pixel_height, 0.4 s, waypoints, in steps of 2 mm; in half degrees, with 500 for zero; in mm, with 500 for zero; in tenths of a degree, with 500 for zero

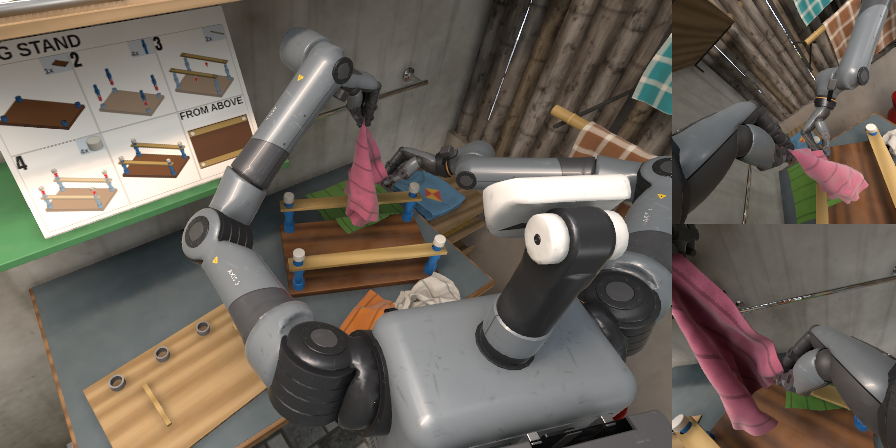R 166 691 844, -73 64 -25, -36 -5 93, 0, tips 16 41 123, 24 50 125, 6 49 126, -13 47 121. L 91 508 814, 15 98 12, -78 19 -59, 0, tips 15 -41 124, 24 -52 125, 6 -46 124, -13 -47 121. Base. Camera 1730, 5 71 70, 100 -7 0

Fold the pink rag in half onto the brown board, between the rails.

R393173529514505478500t505529485i498481490m500489494r500500500 L351126603501486498501t506469485i498521490m500507496r500500500 B500500500
